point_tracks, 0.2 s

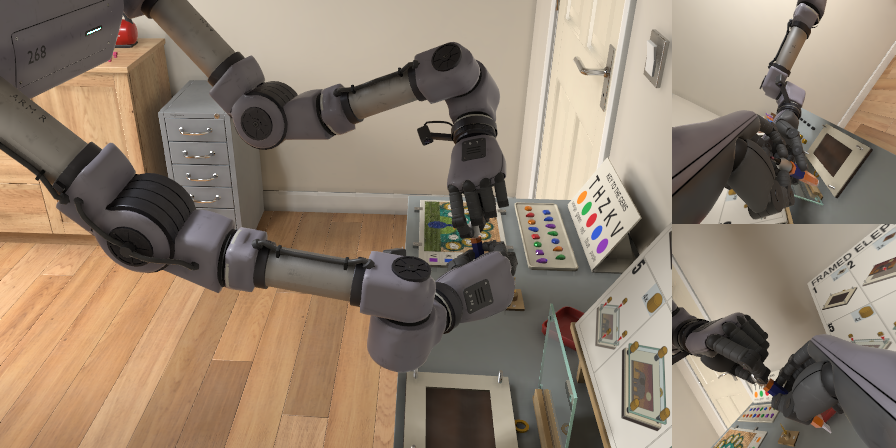R 203 42 978, 17 -24 96, 94 -24 -23, 8, tips 15 34 124, 21 58 125, 5 57 125, -12 43 56, -28 40 51. L 199 17 977, 24 96 16, 34 -24 91, 6, tips 13 -31 108, 22 -60 109, 5 -44 65, -12 -41 57, -27 -39 53. Base. Camera 712, -3 -87 -49
0: (481.9, 279.9, 0.863)
1: (468.9, 255.1, 0.981)
2: (488.7, 250.4, 0.975)
3: (0.015, 0.034, 0.124)
4: (0.021, 0.058, 0.125)
5: (0.005, 0.057, 0.125)
6: (-0.012, 0.043, 0.056)
7: (-0.028, 0.040, 0.051)
10: (458.1, 152.2, 0.958)
11: (477.8, 232.7, 0.989)
12: (475.0, 237.3, 0.966)
13: (0.013, -0.031, 0.108)
14: (0.022, -0.060, 0.109)
15: (0.005, -0.044, 0.065)
16: (-0.012, -0.041, 0.057)
17: (-0.027, -0.039, 0.053)
base: (0.000, 0.000, 0.000)

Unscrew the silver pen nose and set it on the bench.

0: (481.9, 279.9, 0.863)
1: (471.7, 254.5, 0.980)
2: (485.8, 251.2, 0.976)
3: (0.020, 0.069, 0.107)
4: (0.021, 0.041, 0.117)
5: (0.005, 0.036, 0.112)
6: (-0.012, 0.042, 0.056)
7: (-0.027, 0.040, 0.051)
10: (457.4, 151.2, 0.955)
11: (480.8, 231.5, 0.984)
12: (469.9, 237.2, 0.966)
13: (0.013, -0.030, 0.108)
15: (0.005, -0.044, 0.066)
